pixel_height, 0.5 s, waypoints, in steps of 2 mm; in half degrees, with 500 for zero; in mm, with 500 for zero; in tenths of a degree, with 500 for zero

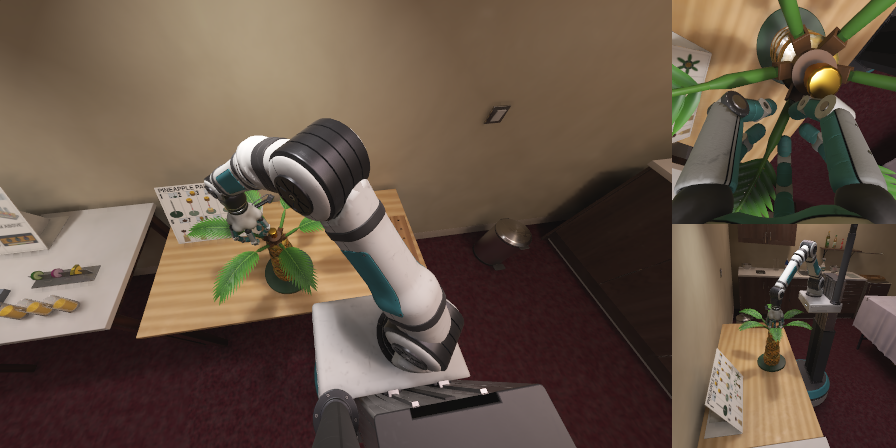R -283 677 407, 3 100 -1, -26 0 -97, 38, tips 0 -27 147, 21 -6 145, 16 22 146, -15 22 146, -30 -10 147. Base. Camera 1787, 0 83 55, 100 0 0

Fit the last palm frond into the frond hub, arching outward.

R250226578500499500500t500499500i507497502m500500500r500500500l501501500 B500500500
